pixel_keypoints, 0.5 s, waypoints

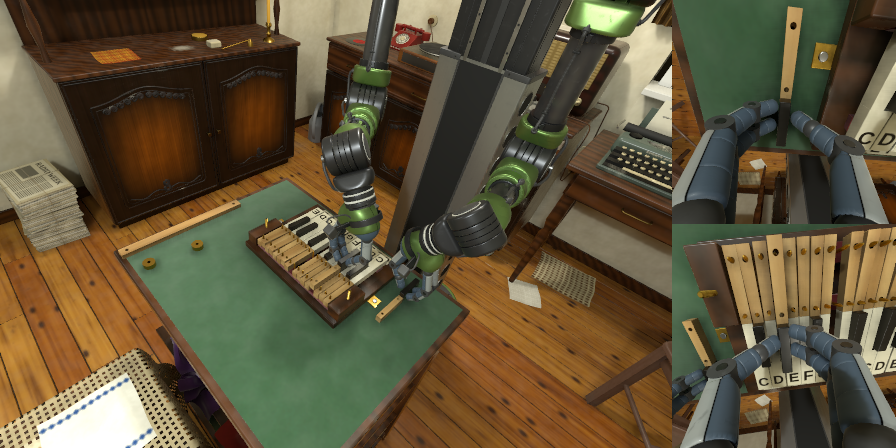R 22 72 752, -20 71 67, -68 -59 42, 7, tips 0 -12 144, 12 13 146, -12 13 146. L 155 137 758, -11 74 66, -71 -52 47, 14, tips 0 16 146, 12 -15 147, -12 -16 147. Base. Camera 1397, 11 -74 -66

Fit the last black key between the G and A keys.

R522477495516550485500531495t500486500i500511500m500511500 L586536502566590497574598506t500485495i500513496m500512496 B500500500
